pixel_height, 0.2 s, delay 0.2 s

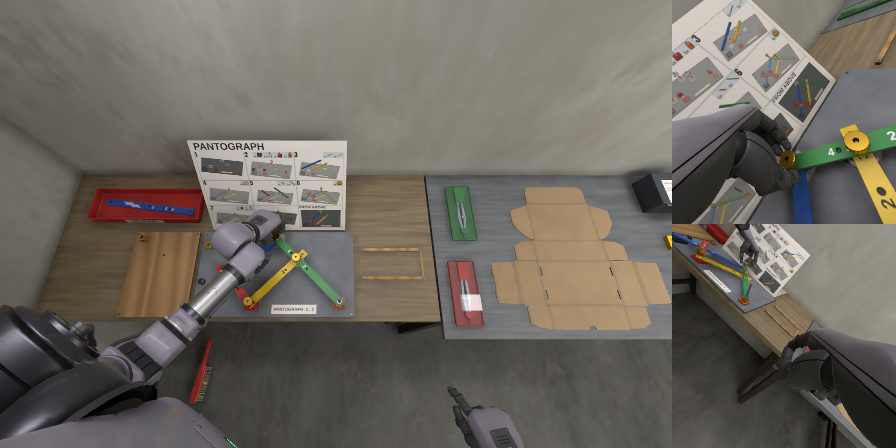R 273 773 -137, 0 100 0, -18 0 98, 0, tips 33 78 95, 26 110 121, 5 40 64, -11 37 59, -27 36 54. L -183 889 322, 0 100 -1, -46 -1 -89, 28, tips 15 -25 125, 22 -69 125, 5 -69 125, -11 -40 66, -27 -38 59. Base. Head 35 68. Camera 939, 0 93 38, 100 0 0

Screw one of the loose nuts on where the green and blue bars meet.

R465421166t500500499i500500500m500500501r500500500l500500500 L274235050501401501501t500501500i500500500m500500500r500500500l500500500 B500500500
